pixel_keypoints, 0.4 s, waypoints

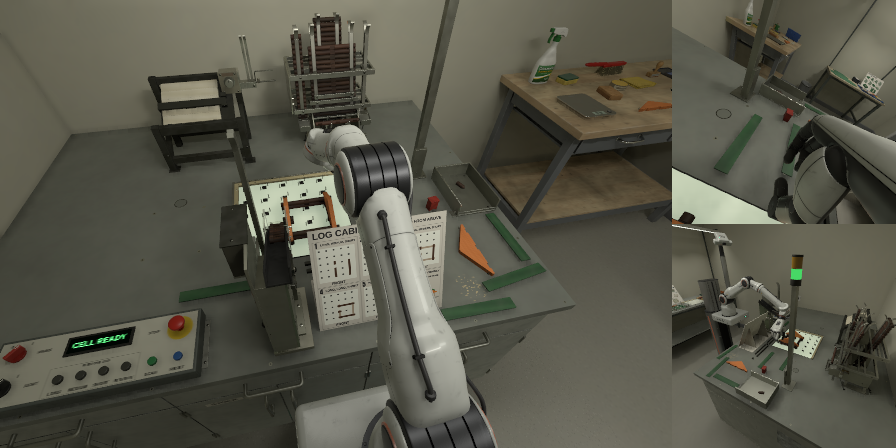R 85 -88 1074, -2 58 81, 99 -10 10, 14, tips 25 41 154, 25 92 156, 9 62 105, -14 57 94, -30 55 85. Base. Head -12 47. Camera 1642, 0 -68 -73

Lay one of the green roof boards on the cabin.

R576435515562475508575473509t500500500i500499500m500500500r500500500l501500499 B500500500 E501500
